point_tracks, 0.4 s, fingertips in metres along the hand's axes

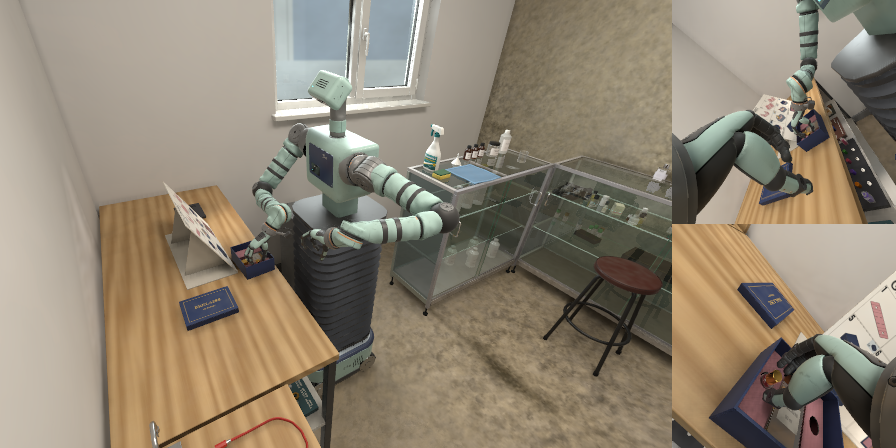R -309 141 1309, -12 87 47, -80 20 -56, 34, tips 13 16 105, 18 62 106, 3 62 105. L -73 85 1082, -31 68 66, 72 62 -31, 33, tips 12 0 104, 16 -27 85, 1 -64 103. Base. Camera 864, 5 -86 -51
0: (256.7, 232.5, 1.253)
1: (262.9, 257.0, 1.325)
2: (250.2, 260.5, 1.294)
3 thumb: (0.013, 0.016, 0.105)
4 index: (0.018, 0.062, 0.106)
5 middle: (0.003, 0.062, 0.105)
10: (323.1, 223.9, 1.002)
11: (318.2, 254.3, 1.073)
12: (306.9, 243.8, 1.090)
13 thumb: (0.012, 0.000, 0.104)
14 index: (0.016, -0.027, 0.085)
15 middle: (0.001, -0.064, 0.103)
base: (0.000, 0.000, 0.000)

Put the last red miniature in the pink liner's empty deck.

0: (251.9, 217.8, 1.261)
1: (258.4, 243.0, 1.332)
2: (245.4, 246.0, 1.303)
3 thumb: (0.013, 0.017, 0.105)
13 thumb: (0.013, 0.000, 0.105)
15 middle: (0.001, -0.063, 0.103)
